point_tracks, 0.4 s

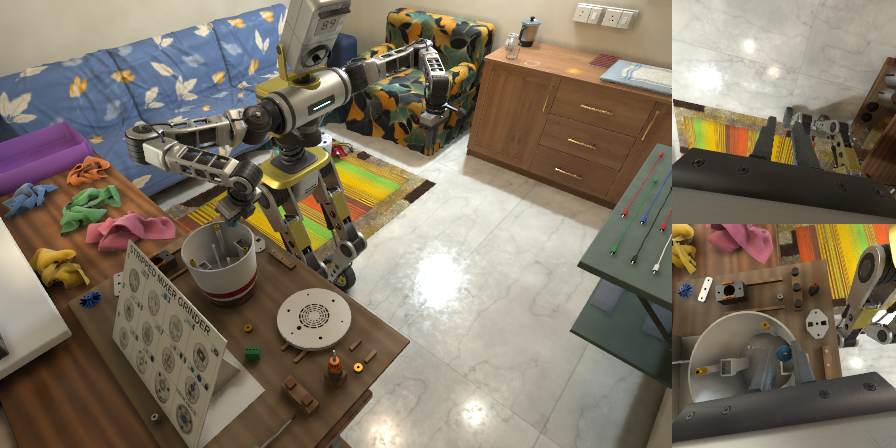R -285 -14 1075, -37 45 81, 60 -55 58, 21. L 337 -288 1386, 4 75 66, -68 50 -53, 23. Base. Camera 927, -3 -75 -67
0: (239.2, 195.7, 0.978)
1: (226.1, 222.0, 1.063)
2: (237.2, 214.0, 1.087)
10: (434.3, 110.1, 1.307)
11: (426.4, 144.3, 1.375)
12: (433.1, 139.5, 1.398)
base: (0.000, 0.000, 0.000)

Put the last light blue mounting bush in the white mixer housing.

0: (220.3, 206.4, 0.977)
1: (207.1, 235.4, 1.051)
2: (210.6, 230.4, 1.066)
